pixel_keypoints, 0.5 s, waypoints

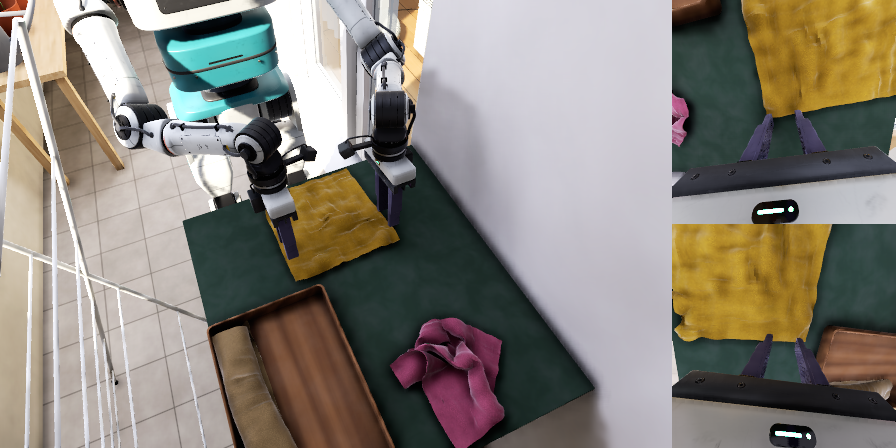R -101 43 862, 11 70 70, 38 62 -68, 42. L 114 -25 901, 8 68 73, -39 -66 65, 41. Base. Camera 784, -3 -57 -82

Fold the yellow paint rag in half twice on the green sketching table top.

R443473491449521493458551494 L551419501544469501557495501 B500500500
